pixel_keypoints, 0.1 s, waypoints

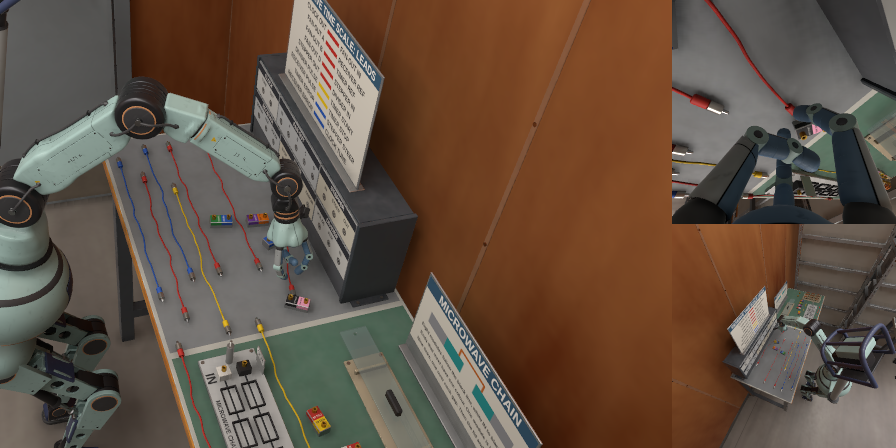R -115 111 1866, 0 84 54, 57 44 -69, 30, tips 0 28 102, 18 11 146, -18 10 147. Base. Camera 1418, 16 -72 -68

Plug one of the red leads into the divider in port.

R452504503447559502458576498t500500500i500500500m500499500 B499500500
